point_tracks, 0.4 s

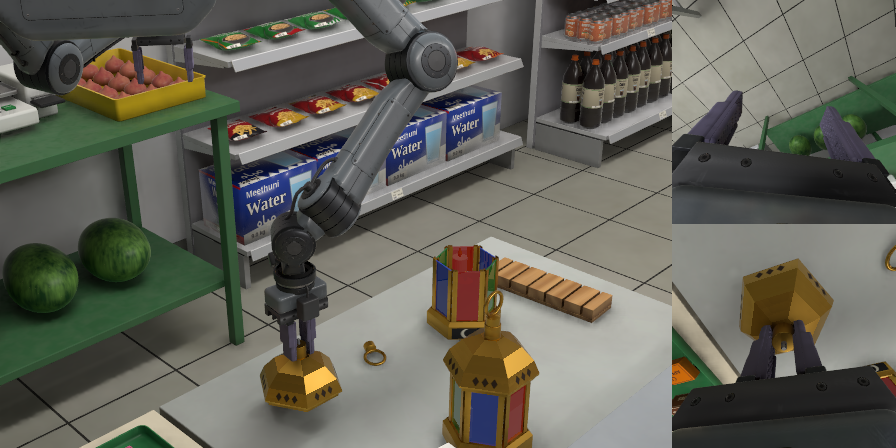R -63 210 1587, 3 90 43, 82 -27 51, 25. L -365 -316 2007, 3 90 43, -100 5 -5, 94. Base. Camera 998, -3 -90 -43
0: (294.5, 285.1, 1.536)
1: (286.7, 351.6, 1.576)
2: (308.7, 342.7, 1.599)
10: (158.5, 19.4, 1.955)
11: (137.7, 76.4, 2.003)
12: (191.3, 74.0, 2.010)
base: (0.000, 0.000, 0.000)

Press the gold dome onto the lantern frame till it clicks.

0: (329.1, 234.3, 1.552)
1: (326.9, 299.4, 1.597)
2: (335.7, 295.3, 1.609)
10: (158.6, 19.4, 1.955)
11: (137.7, 76.5, 2.003)
12: (191.3, 74.0, 2.010)
